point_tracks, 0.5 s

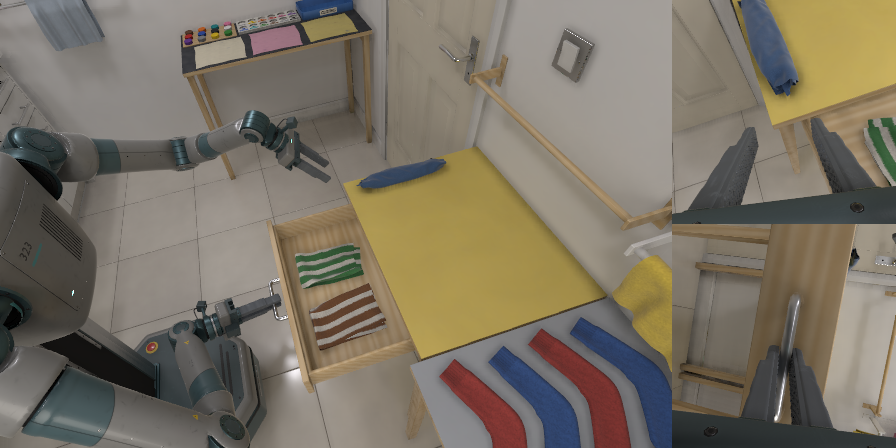R -174 224 1080, 87 -29 40, 9 -70 -71, 12. L -35 -168 1170, 73 39 56, 8 77 -63, 60. Base. Camera 1641, -9 -63 -77
0: (234.9, 316.1, 1.032)
1: (275.3, 302.9, 1.092)
2: (275.1, 296.8, 1.069)
10: (293.7, 150.7, 1.103)
11: (324.8, 178.4, 1.145)
12: (323.1, 161.1, 1.196)
base: (0.000, 0.000, 0.000)

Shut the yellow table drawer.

0: (248.2, 311.5, 1.037)
1: (287.8, 298.5, 1.095)
2: (287.8, 293.0, 1.075)
10: (293.7, 150.7, 1.103)
11: (324.8, 178.4, 1.145)
12: (323.1, 161.2, 1.196)
